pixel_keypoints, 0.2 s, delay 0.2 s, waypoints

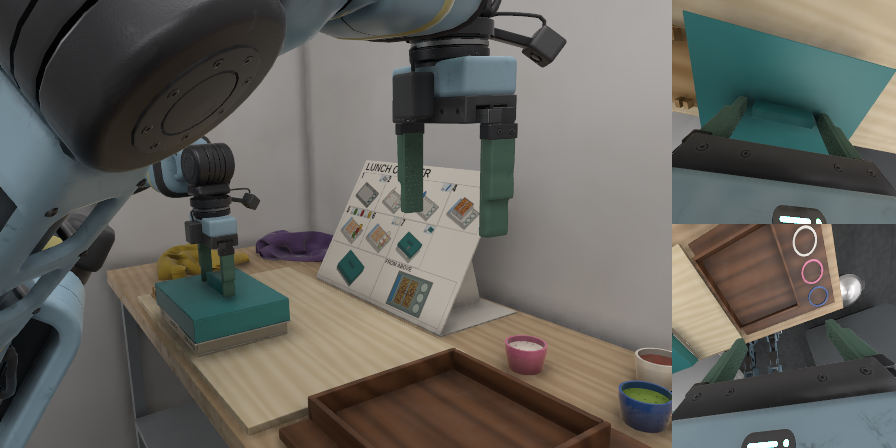R 96 -13 471, 3 98 20, 39 17 -91, 110. L -210 102 973, 3 98 21, 53 16 -83, 98. Base. Camera 380, -3 -98 -20

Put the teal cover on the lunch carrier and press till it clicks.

R611260500 L374460493392572494368550494 B500500500
